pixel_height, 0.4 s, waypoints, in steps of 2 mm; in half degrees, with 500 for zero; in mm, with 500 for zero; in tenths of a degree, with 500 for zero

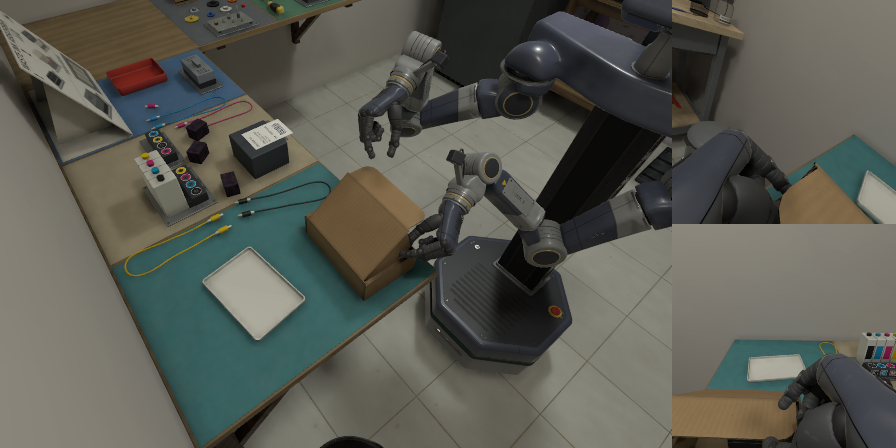R 103 549 631, 6 76 -64, -92 -22 -34, 17, tips 15 24 124, 15 69 126, 7 43 75, -10 40 66, -21 39 60. L 147 649 447, -85 49 -18, -21 0 98, 0, tips 15 -39 125, 16 -53 125, 7 -45 62, -10 -43 56, -22 -42 51. Base. Camera 1562, 1 78 62, 100 -1 0

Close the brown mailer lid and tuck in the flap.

R392160515518477514501t500500500i500500500m500500500r500500500l501500499 L402251454501501499501t499484495i503514494m500500500r500500500l500500500 B500500500
